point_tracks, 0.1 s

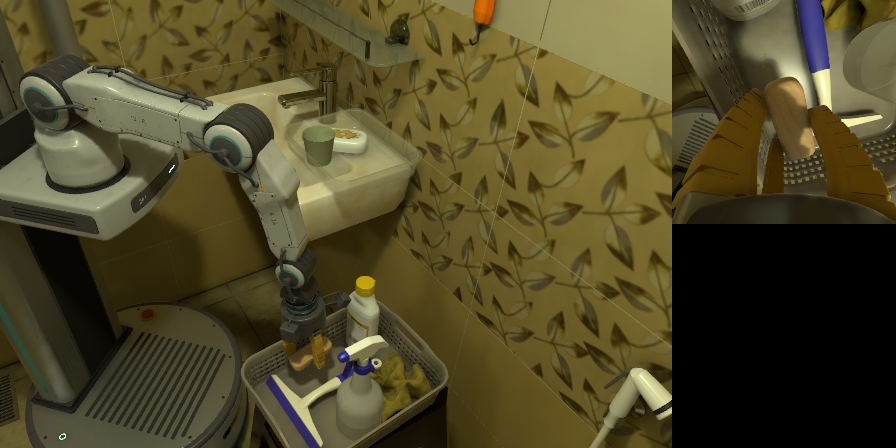R -56 272 1129, 7 80 60, 57 46 -68, 51. Camera 1507, 2 -78 -63
0: (302.3, 312.2, 1.057)
1: (299.8, 341.2, 1.153)
2: (317.6, 362.2, 1.105)

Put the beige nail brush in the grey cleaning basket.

0: (302.1, 324.3, 1.081)
1: (301.0, 353.3, 1.174)
2: (316.1, 371.3, 1.132)
